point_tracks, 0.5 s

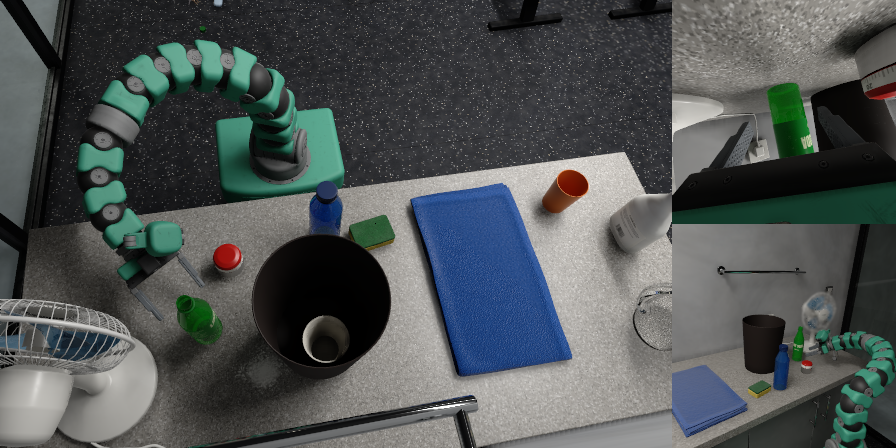R -322 152 988, 58 79 20, 73 -61 31, 91. Camera 1039, 4 -43 -90
0: (139.7, 251.6, 0.964)
1: (155.4, 315.3, 0.970)
2: (200.2, 279.9, 1.005)

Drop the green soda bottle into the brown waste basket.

0: (149.4, 262.7, 0.968)
1: (166.8, 325.0, 0.975)
2: (208.4, 290.9, 1.008)
